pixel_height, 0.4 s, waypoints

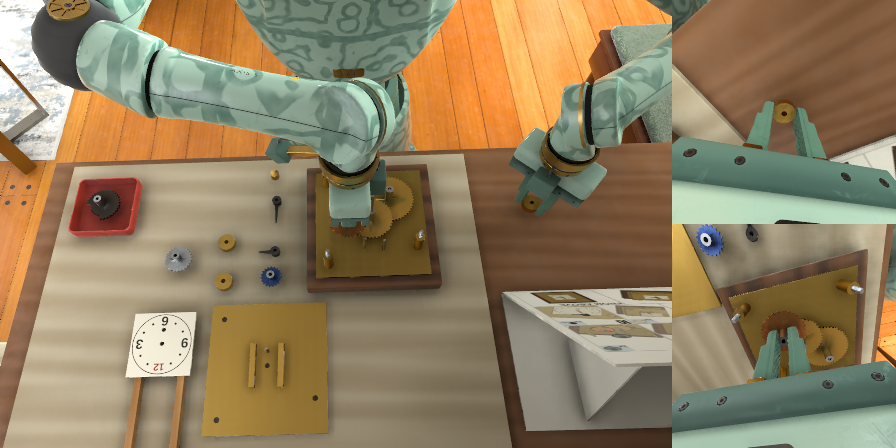R 2 602 309, -1 100 0, -2 0 100, 11. L 291 668 361, 0 100 -1, 74 -1 -67, 26. Base. Camera 706, -2 90 44, 100 3 0

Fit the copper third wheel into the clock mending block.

R347215094500500500489 L532200039500500500474 B500500500
